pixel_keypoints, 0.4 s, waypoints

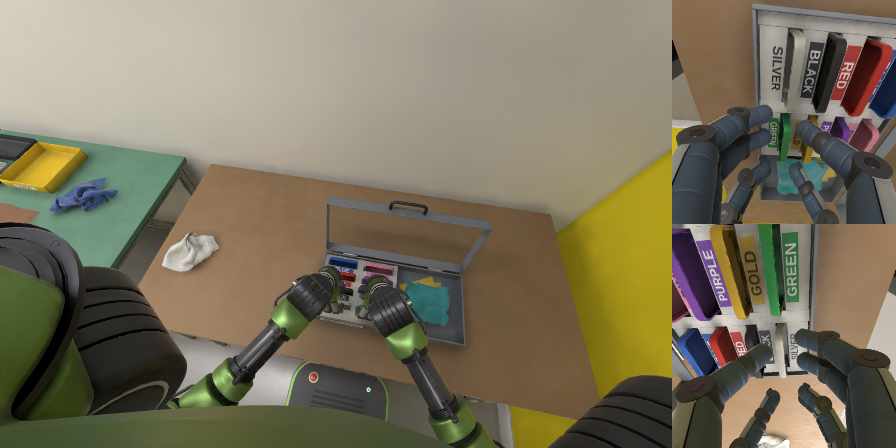R 79 229 794, -21 46 86, -18 85 -50, 20, tips 0 -19 146, 12 18 147, -12 18 147. L 7 217 799, 22 53 81, 19 -84 50, 20, tips 0 19 145, 12 -18 147, -12 -18 146. Base. Camera 1775, 0 -53 -85

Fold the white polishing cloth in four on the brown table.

R540601499527608497525624502t500500500i500499500m500500500 L491587499503597502499621497t500500500i500500500m500500500 B501621499
